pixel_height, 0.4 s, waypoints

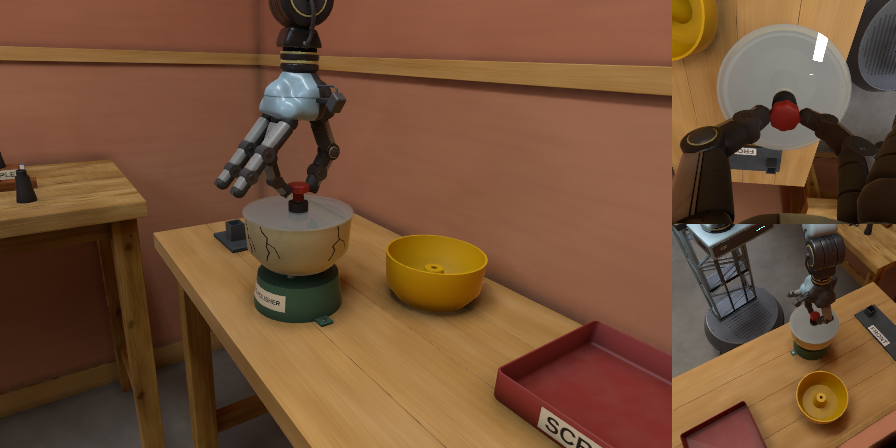R -57 199 746, -1 100 -1, -79 -1 -61, 30, tips 0 -27 176, 30 123 158, 0 26 178, -30 121 160. Camera 420, 1 34 94, 100 -3 0

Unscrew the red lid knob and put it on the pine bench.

R297181221500462500484t500519493i500487510m500468487r500488510
